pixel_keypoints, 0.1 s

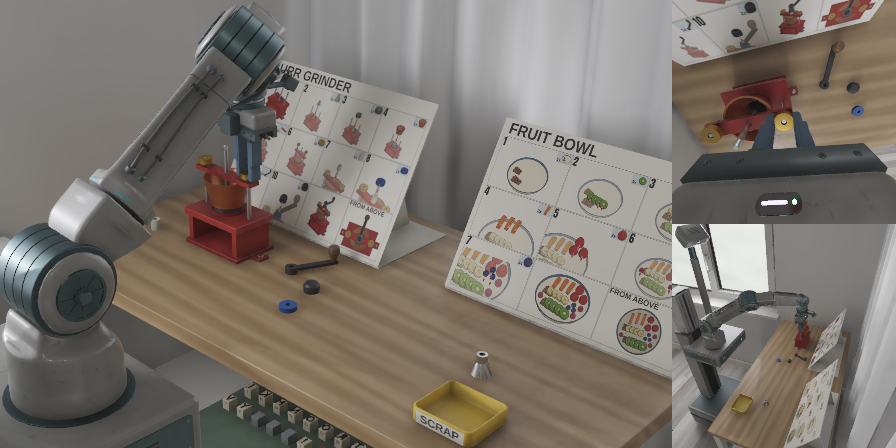R -151 -91 1886, 0 91 42, 64 32 -70, 25. Camera 858, 1 -91 -41

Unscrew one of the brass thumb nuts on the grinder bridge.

R410321500406415498419424501
